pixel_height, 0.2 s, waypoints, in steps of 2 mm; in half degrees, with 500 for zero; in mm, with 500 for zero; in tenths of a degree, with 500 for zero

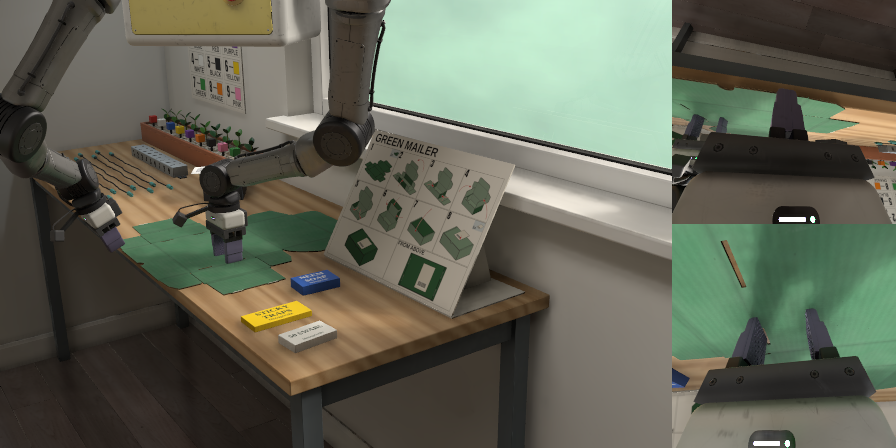R -262 627 1716, 0 100 0, -54 0 84, 50. L -519 606 1744, 32 93 21, -54 0 84, 0. Base. Camera 1421, -1 31 95, 100 3 0

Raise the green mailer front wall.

R227255394500500500499 L114242408500500500501 B500500500
